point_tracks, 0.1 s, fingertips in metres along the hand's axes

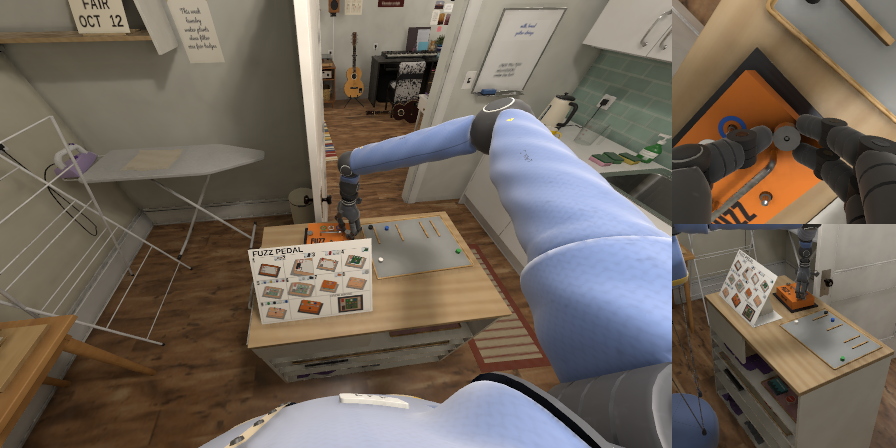R 52 33 1049, 0 68 73, 69 53 -50, 21, tips 0 -23 175, 15 21 177, -15 20 177. Base. Camera 868, 0 -68 -73
0: (347.0, 211.5, 0.962)
1: (343.0, 227.7, 1.059)
2: (349.2, 232.4, 1.039)
3 thumb: (0.000, -0.023, 0.175)
4 index: (0.015, 0.021, 0.177)
5 middle: (-0.015, 0.020, 0.177)
base: (0.000, 0.000, 0.000)

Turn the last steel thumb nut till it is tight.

0: (347.0, 211.7, 0.962)
1: (344.2, 229.4, 1.053)
2: (348.0, 230.9, 1.046)
3 thumb: (0.000, -0.006, 0.169)
4 index: (0.015, 0.007, 0.173)
5 middle: (-0.015, 0.008, 0.173)
